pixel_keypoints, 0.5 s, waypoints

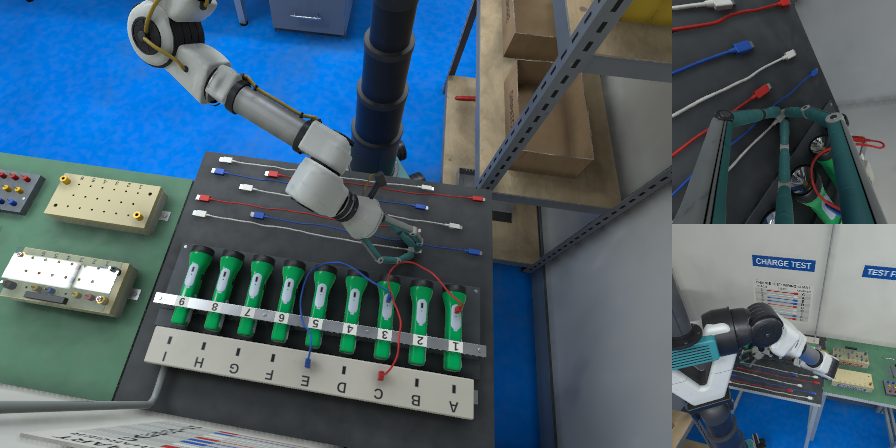R 167 52 835, 71 40 58, 19 68 -71, 9, tips 0 -12 199, 6 4 200, -11 8 199. Base. Camera 1594, 0 -42 -91

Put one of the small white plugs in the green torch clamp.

R540504503573531499575542507t500505498i491494496m509494497 B500500500
